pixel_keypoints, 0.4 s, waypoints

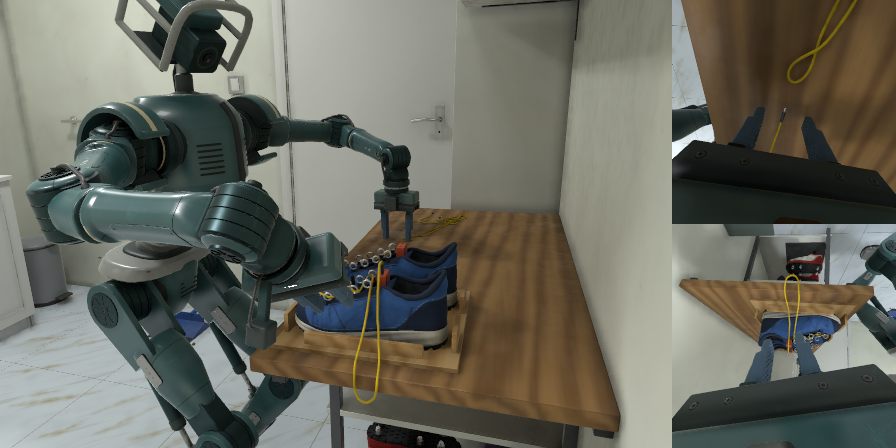R -6 95 647, 40 46 79, -91 24 33, 30. L 164 31 1381, 4 97 26, 89 8 -46, 53. Base. Camera 435, -3 -96 -27

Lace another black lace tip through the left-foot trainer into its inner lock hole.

R448554500 L556459493563526498551524489 B500500500
